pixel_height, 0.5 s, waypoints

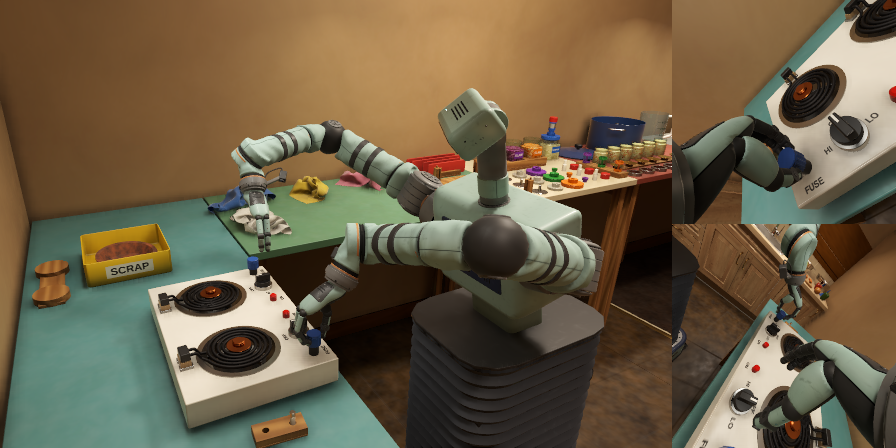R -167 479 1088, 0 100 -1, 21 -1 -98, 70, tips 12 -2 105, 20 81 106, 6 80 105. L -38 562 820, 0 100 1, 83 0 55, 20, tips 12 -22 104, 21 -55 105, 6 -55 105. Base. Camera 663, 0 37 93, 100 -1 0

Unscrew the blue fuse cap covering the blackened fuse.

R262239184t500500500m500500500 L312334104499411500485t503480494i498508498m499508497 B500500500
